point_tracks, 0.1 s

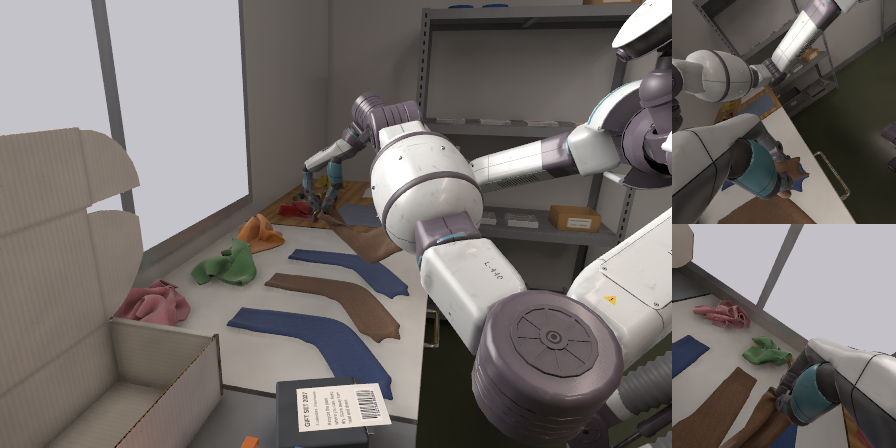R -35 -48 1065, -2 95 31, -97 -9 21, 0, tips 22 51 151, 29 69 155, 6 65 152. L 153 16 893, -1 95 31, -27 30 -91, 0, tips 21 -48 154, 34 -62 155, 6 -61 154. Base. Camera 1273, 1 -95 -31
0: (321.8, 156.0, 1.027)
1: (325.0, 204.2, 1.063)
2: (317.3, 203.5, 1.067)
3: (0.022, 0.051, 0.151)
4: (0.029, 0.069, 0.155)
5: (0.006, 0.065, 0.152)
10: (411.3, 174.3, 0.855)
11: (407.1, 232.2, 0.883)
12: (408.2, 229.2, 0.902)
13: (0.021, -0.048, 0.154)
14: (0.034, -0.062, 0.155)
15: (0.006, -0.061, 0.154)
base: (0.000, 0.000, 0.000)

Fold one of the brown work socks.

0: (321.8, 156.0, 1.027)
1: (325.0, 204.2, 1.063)
2: (317.2, 203.5, 1.067)
3: (0.024, 0.072, 0.142)
4: (0.029, 0.052, 0.147)
5: (0.007, 0.062, 0.150)
10: (411.2, 174.4, 0.855)
11: (407.1, 232.2, 0.884)
12: (408.2, 229.2, 0.902)
13: (0.025, -0.077, 0.142)
14: (0.028, -0.042, 0.147)
15: (0.007, -0.053, 0.150)
